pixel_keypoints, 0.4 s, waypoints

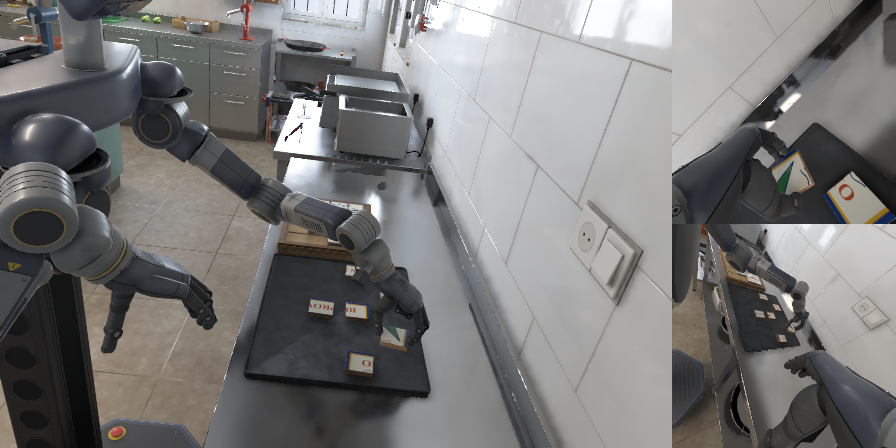R -235 135 648, -13 88 45, 75 -21 63, 96, tips 15 -12 123, 21 106 124, 4 106 125, -13 107 122, -28 104 102. L 125 227 1029, -12 88 45, -97 -20 14, 51, tips 15 -13 124, 24 -79 125, 6 -79 125, -10 -41 57, -22 -41 52. Base. Camera 715, 12 -88 -45

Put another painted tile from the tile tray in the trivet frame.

R317535501275677500361631500 L550546575528608576551622567t501486498i500508499m499507498r500497498l500499499 B500500500
